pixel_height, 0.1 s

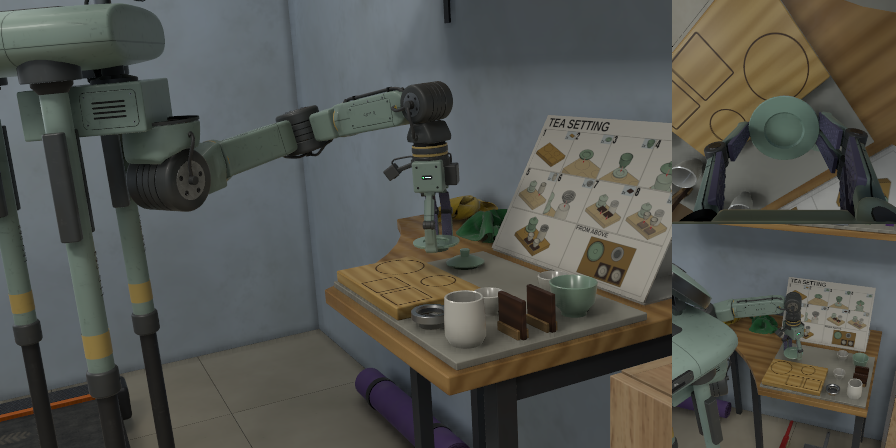R 153 341 1298, 1 100 0, 30 -1 95, 82. Base. Camera 426, -2 22 97, 100 9 0

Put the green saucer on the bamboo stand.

R411241081500500502494 B500500500
